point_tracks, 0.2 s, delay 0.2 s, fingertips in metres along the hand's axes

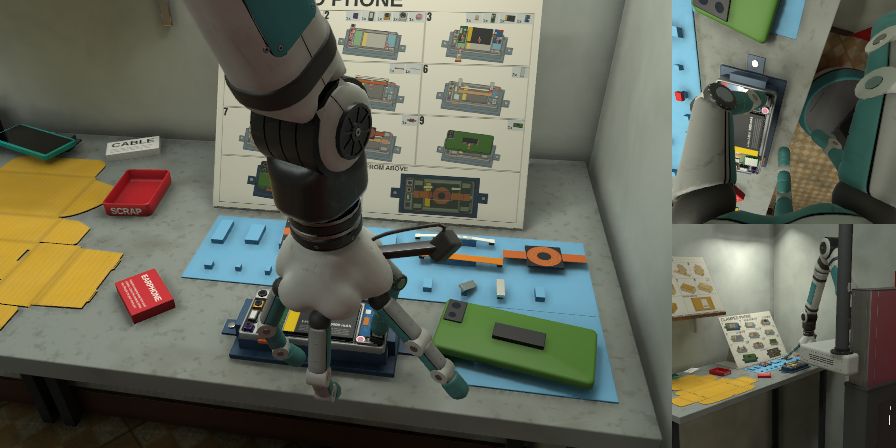R 8 121 602, 10 78 62, -78 45 -44, 75, tips 0 -45 146, 113 -37 129, 27 37 146, -27 37 147, -113 -37 129. Base. Camera 485, -4 -82 -57
0: (329.8, 254.7, 0.529)
1: (379.3, 321.8, 0.623)
2: (303.8, 374.5, 0.581)
3 thumb: (0.000, -0.045, 0.146)
4 index: (0.113, -0.037, 0.129)
5 middle: (0.027, 0.037, 0.146)
6 ring: (-0.027, 0.037, 0.147)
7 little: (-0.113, -0.037, 0.129)
base: (0.000, 0.000, 0.000)

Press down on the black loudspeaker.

0: (332.1, 259.9, 0.534)
1: (374.1, 333.8, 0.626)
2: (296.8, 382.2, 0.578)
3 thumb: (0.000, -0.048, 0.150)
4 index: (0.112, -0.037, 0.129)
5 middle: (0.026, 0.037, 0.147)
6 ring: (-0.026, 0.037, 0.147)
